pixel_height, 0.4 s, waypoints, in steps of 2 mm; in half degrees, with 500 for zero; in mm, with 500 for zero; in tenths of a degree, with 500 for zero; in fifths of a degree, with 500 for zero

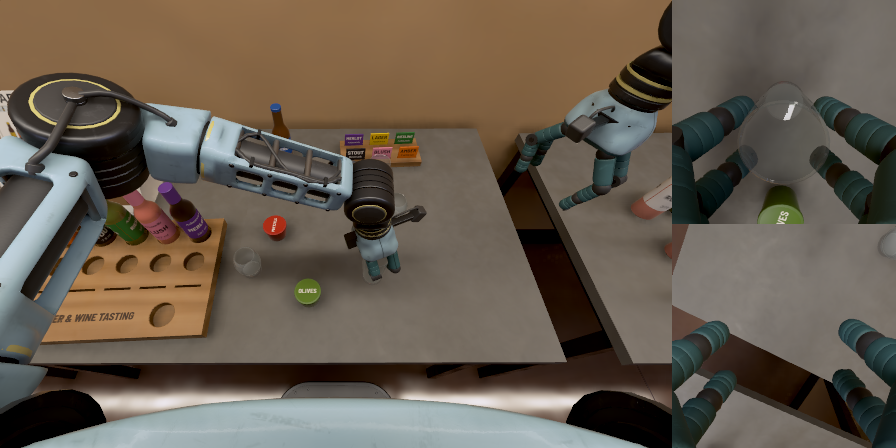R 330 341 299, -10 99 -5, -49 -1 87, 66, tips 18 -41 131, 19 41 131, -19 41 131, -19 -41 131. L 79 525 258, 16 99 5, 31 0 -95, 34, tips 19 25 130, 19 -25 131, -19 -25 131, -19 25 131. Base. Head 0 57. Camera 1465, 0 84 54, 100 0 0

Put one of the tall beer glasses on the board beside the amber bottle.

R552178562500500500501i500500500m500500500r500500500 L336244502499471500485t500491498i500514497m500515496r500485496 E500500
